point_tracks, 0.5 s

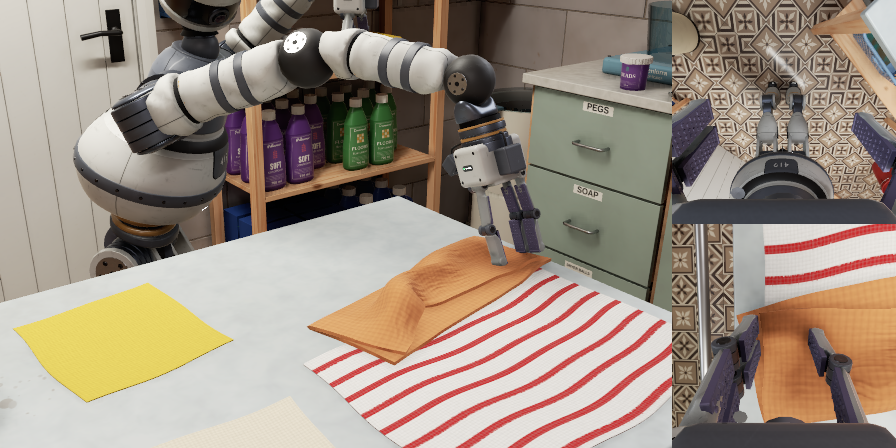R 241 30 1040, 27 96 10, -81 28 -52, 47. L 28 -289 1384, 1 93 38, -16 37 -91, 120. Camera 451, -1 -93 -38
0: (489.3, 160.1, 1.028)
1: (528.1, 237.8, 1.058)
2: (494.3, 252.5, 1.023)
10: (350.4, -5.2, 1.338)
11: (344.7, 70.9, 1.320)
12: (355.7, 56.8, 1.448)

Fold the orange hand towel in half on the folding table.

0: (483.9, 163.1, 1.023)
1: (519.9, 241.9, 1.049)
2: (496.1, 253.4, 1.025)
10: (350.5, -5.3, 1.338)
11: (344.9, 70.9, 1.320)
12: (355.8, 56.8, 1.447)
